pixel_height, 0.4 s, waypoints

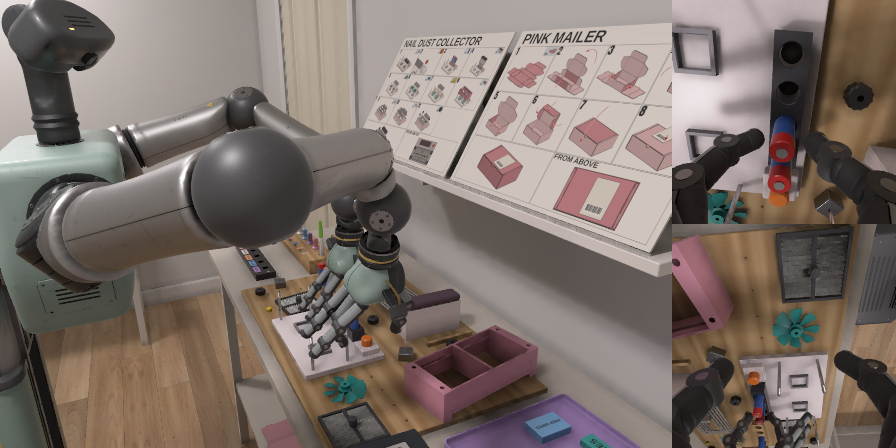R 36 440 742, -9 97 23, -93 1 -37, 76, tips 0 -48 145, 23 103 129, 0 46 146, -23 100 131. L 5 530 1002, -4 100 -2, 93 5 37, 29, tips 0 24 145, 23 -96 135, 0 -22 146, -23 -97 134. Base. Camera 614, -1 32 95, 100 4 0

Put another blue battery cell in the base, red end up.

R369331174500500500501t500500500i500500500m500500500r500503497 L348304086500500500501t500500500i500494495m500499500r500495495 B500500500
